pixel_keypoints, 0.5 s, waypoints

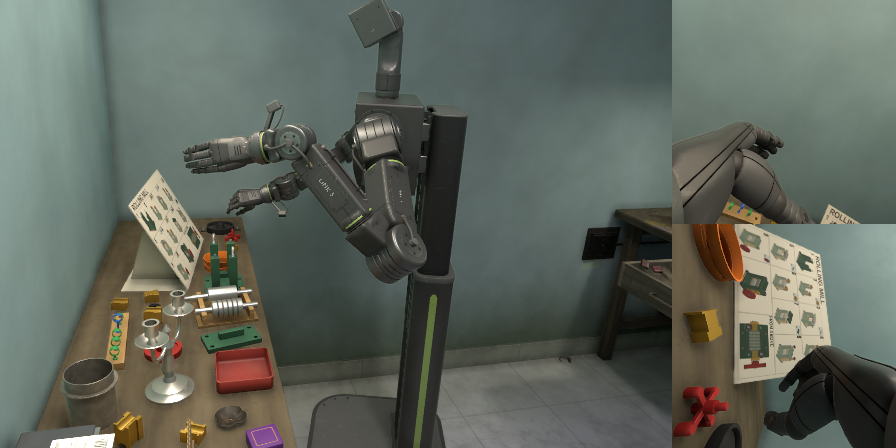R -345 -39 1842, -69 48 54, -66 -12 -74, 15, tips 13 20 104, 13 59 105, 6 37 62, -8 34 56, -18 33 50. L -260 -150 1133, -60 2 80, 78 -18 59, 81, tips 13 10 103, 18 -89 104, 3 -89 105, -11 -90 102, -24 -88 86. Base. Camera 689, 5 -94 -33

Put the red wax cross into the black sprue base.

R424493510402499510394503509t500500500i500501501m500500500r500500500l500500500 B500500500
